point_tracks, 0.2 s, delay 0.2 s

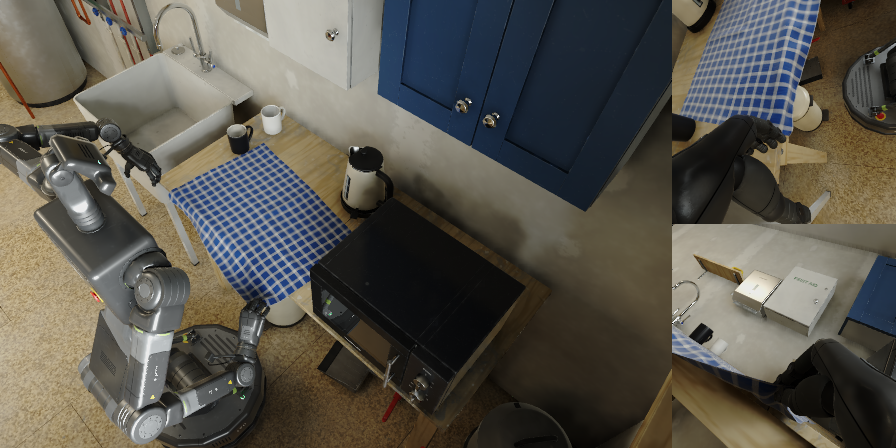R -253 255 1544, 17 -44 88, 6 -89 -45, 0, tips 14 46 124, 22 53 126, 4 53 126, -13 48 122, -28 49 110. L -710 -165 1788, -25 55 80, -95 -28 -11, 83, tips 15 2 125, 21 -95 126, 4 -96 126, -13 -96 122, -28 -96 106. Camera 2261, 0 -61 -80
0: (241.7, 327.6, 1.439)
1: (254.7, 306.3, 1.549)
2: (254.6, 301.2, 1.540)
3: (0.014, 0.046, 0.124)
4: (0.022, 0.053, 0.126)
5: (0.004, 0.053, 0.126)
6: (-0.013, 0.048, 0.122)
7: (-0.028, 0.049, 0.110)
10: (138.2, 156.1, 1.693)
11: (126.4, 173.7, 1.783)
12: (154.4, 181.9, 1.794)
13: (0.015, 0.002, 0.125)
14: (0.021, -0.095, 0.126)
15: (0.004, -0.096, 0.126)
16: (-0.013, -0.096, 0.122)
17: (-0.028, -0.096, 0.106)

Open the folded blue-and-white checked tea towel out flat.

0: (241.7, 327.6, 1.439)
1: (254.9, 312.7, 1.560)
2: (254.5, 294.6, 1.529)
3: (0.015, 0.013, 0.124)
4: (0.021, 0.080, 0.125)
5: (0.004, 0.080, 0.125)
6: (-0.013, 0.075, 0.122)
7: (-0.028, 0.080, 0.110)
10: (138.3, 156.2, 1.693)
11: (128.2, 174.3, 1.784)
12: (152.7, 181.4, 1.793)
13: (0.015, -0.004, 0.124)
14: (0.021, -0.089, 0.125)
15: (0.004, -0.090, 0.125)
16: (-0.013, -0.089, 0.122)
17: (-0.028, -0.091, 0.109)
